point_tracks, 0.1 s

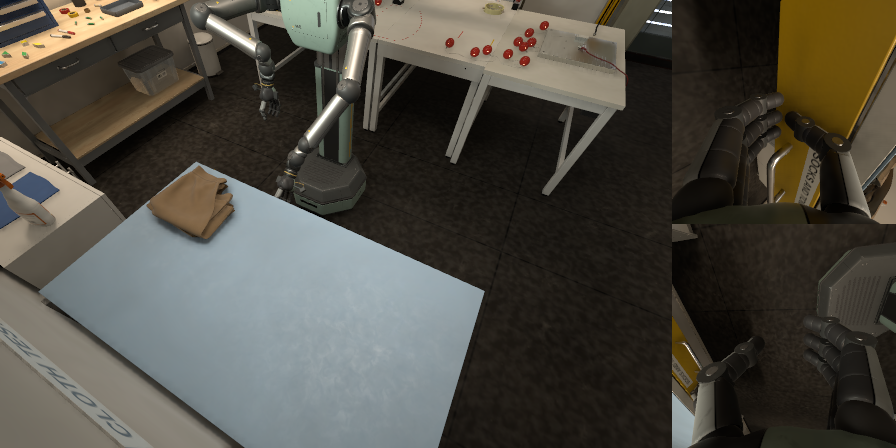R -343 -561 1636, -10 71 70, 48 -58 66, 45, tips 0 -32 145, 23 30 147, 0 31 147, -23 31 147. L -265 -80 1458, -37 92 15, -33 2 -94, 2, tips 0 10 144, 23 -9 146, 0 -9 147, -23 -9 147. Base. Camera 1824, 0 -60 -80
0: (267.1, 90.5, 1.552)
1: (264.3, 116.2, 1.614)
2: (272.1, 111.7, 1.657)
3: (0.000, -0.032, 0.145)
4: (0.023, 0.030, 0.147)
5: (0.000, 0.031, 0.147)
6: (-0.023, 0.031, 0.147)
10: (286.4, 181.0, 1.440)
11: (275.9, 205.4, 1.447)
12: (278.3, 205.6, 1.468)
13: (0.000, 0.010, 0.144)
14: (0.023, -0.009, 0.146)
15: (0.000, -0.009, 0.147)
16: (-0.023, -0.009, 0.147)
base: (0.000, 0.000, 0.000)

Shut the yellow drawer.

0: (267.0, 90.6, 1.552)
1: (264.3, 116.2, 1.614)
2: (272.1, 111.8, 1.657)
3: (0.000, -0.033, 0.145)
4: (0.023, 0.031, 0.146)
10: (286.6, 180.7, 1.441)
11: (275.5, 205.0, 1.442)
12: (279.2, 205.3, 1.474)
13: (0.000, 0.022, 0.147)
14: (0.023, -0.013, 0.147)
15: (0.000, -0.013, 0.147)
16: (-0.023, -0.013, 0.147)
